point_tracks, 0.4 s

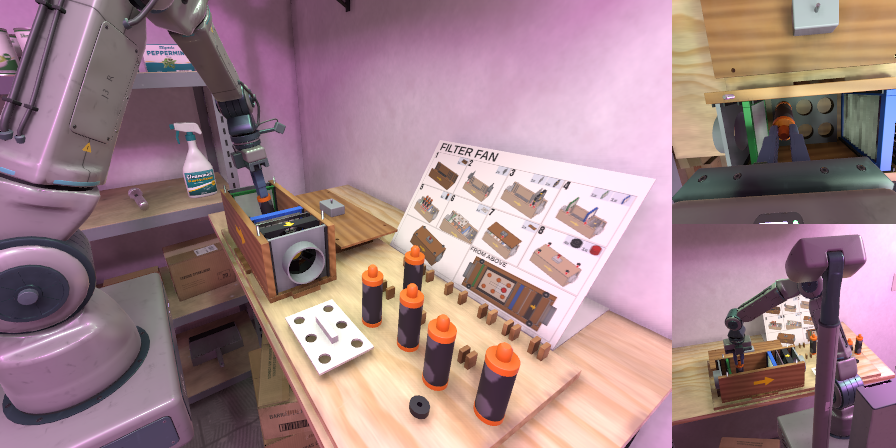R -194 -85 809, 16 87 48, 50 35 -79, 15. Base. Camera 416, -4 -90 -42
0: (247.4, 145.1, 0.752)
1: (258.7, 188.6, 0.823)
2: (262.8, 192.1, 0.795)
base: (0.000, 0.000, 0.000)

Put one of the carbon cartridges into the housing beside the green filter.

0: (260.4, 147.9, 0.769)
1: (265.8, 192.5, 0.828)
2: (268.3, 194.6, 0.812)
